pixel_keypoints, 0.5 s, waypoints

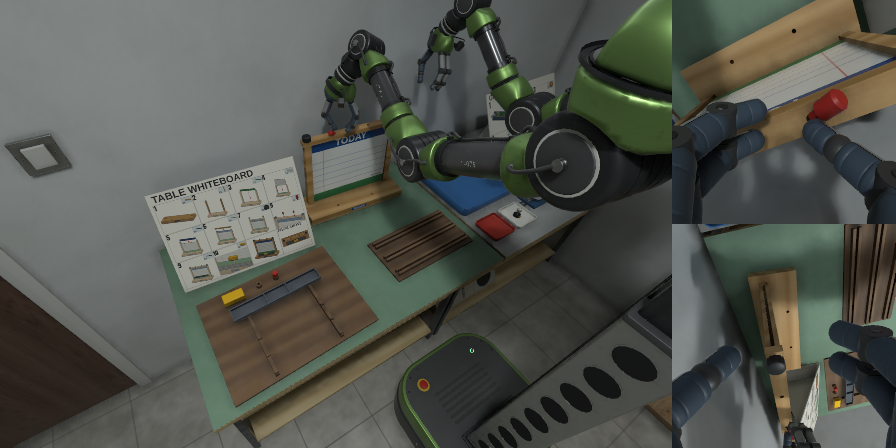R 295 -455 1075, -19 81 55, 44 57 -70, 59, tips 0 -38 145, 12 38 146, -12 38 146. L 16 -302 1037, 3 68 73, -100 -3 7, 24, tips 0 21 146, 12 -20 147, -12 -20 147. Base. Camera 874, 1 -68 -73

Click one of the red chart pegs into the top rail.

R604225500582281503599293497t500500500i500500500m500500500 L503301507496357506512357506t500500500i500500500m500500500 B500500500
